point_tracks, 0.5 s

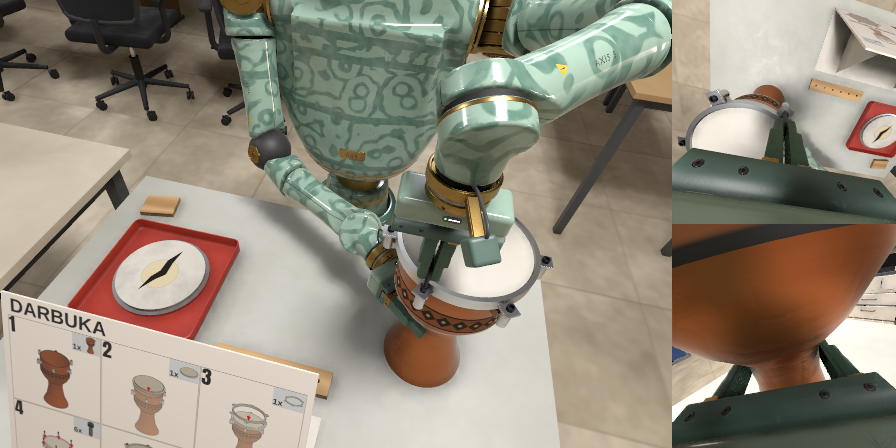R 171 153 700, 60 67 -45, -80 41 -45, 82. L 112 52 496, -5 68 73, -97 -20 12, 4. Base. Camera 732, 5 -69 -72
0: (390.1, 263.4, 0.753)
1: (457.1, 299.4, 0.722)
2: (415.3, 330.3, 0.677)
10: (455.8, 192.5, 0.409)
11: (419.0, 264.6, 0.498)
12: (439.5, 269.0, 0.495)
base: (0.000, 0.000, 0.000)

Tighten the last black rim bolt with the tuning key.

0: (390.1, 263.3, 0.753)
1: (455.2, 300.6, 0.720)
2: (417.8, 328.5, 0.679)
10: (454.4, 196.2, 0.413)
11: (419.5, 267.3, 0.502)
12: (437.3, 271.1, 0.499)
